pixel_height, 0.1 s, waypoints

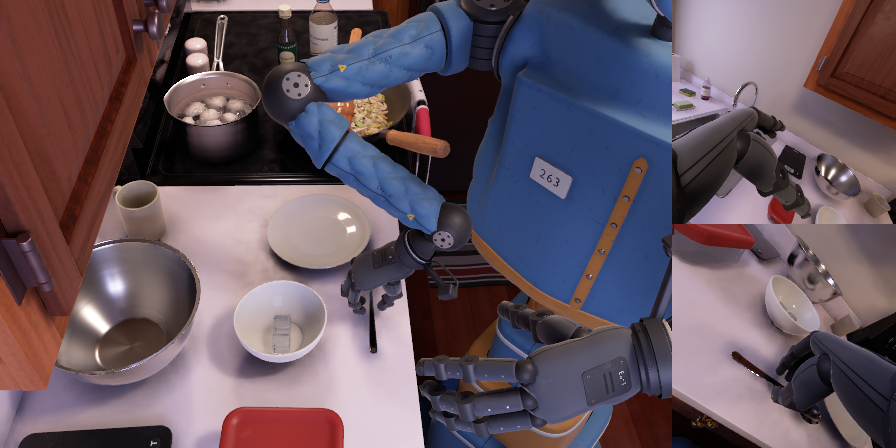R 62 882 680, 0 99 12, -100 0 -1, 18, tips 17 29 123, 25 64 125, 6 64 125, -13 40 66. L 128 504 342, -64 49 59, 71 9 70, 96, tips 17 13 122, 29 -106 124, 6 -107 125, -18 -107 121. Camera 909, 0 71 70, 100 0 0

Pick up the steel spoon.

R370305022500500500501t500500500i500500500m500500500r500500499 L473343406
